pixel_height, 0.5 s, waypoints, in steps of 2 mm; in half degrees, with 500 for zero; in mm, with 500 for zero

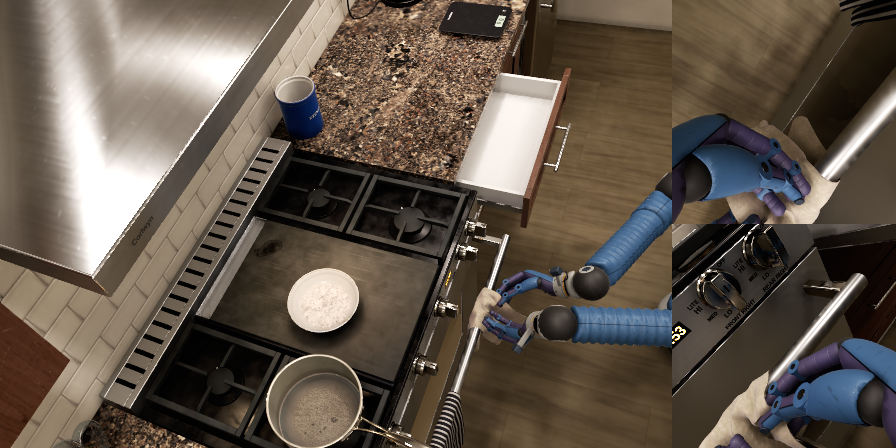R 188 1536 844, -87 35 -34, -22 34 91, 0, tips 14 37 144, 24 47 143, 6 47 143, -10 42 138. L 145 1537 789, -75 29 59, -27 -95 11, 0, tips 13 -43 142, 23 -43 142, 6 -49 143, -10 -42 138. Camera 2310, -14 79 60, 99 17 0

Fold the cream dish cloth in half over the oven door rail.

R495299385503509492501t502520497i497489495m500492496r500500500 L487320387t503484497i497509496m499508497r500500500
